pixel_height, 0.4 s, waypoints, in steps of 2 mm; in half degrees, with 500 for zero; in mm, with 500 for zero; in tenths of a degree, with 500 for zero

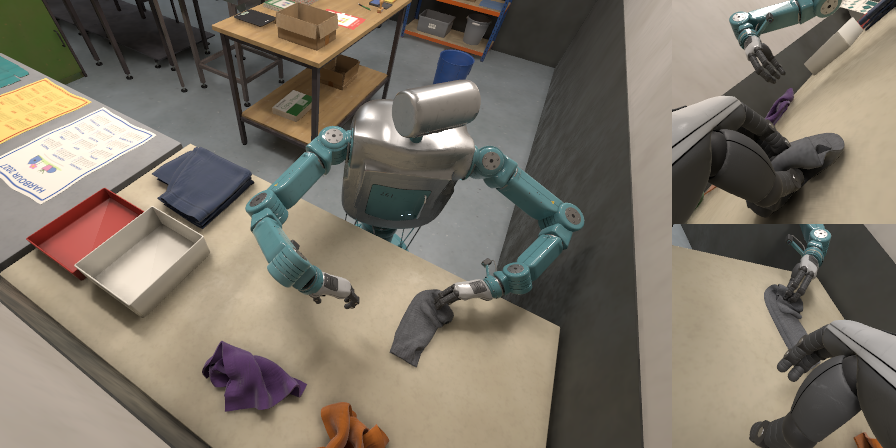R 48 767 345, 0 100 0, 100 0 -2, 59, tips 15 10 124, 21 84 125, 4 84 125. L 378 864 390, -51 85 -13, 82 53 22, 7, tips 16 -39 122, 21 -61 124, 4 -61 124. Base. Camera 1684, 6 79 61, 100 -7 0

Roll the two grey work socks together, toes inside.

R332300458500500500501t500500500i500499500m500500500 L442300418507493476493t500488495i500510496m500505498 B500500500
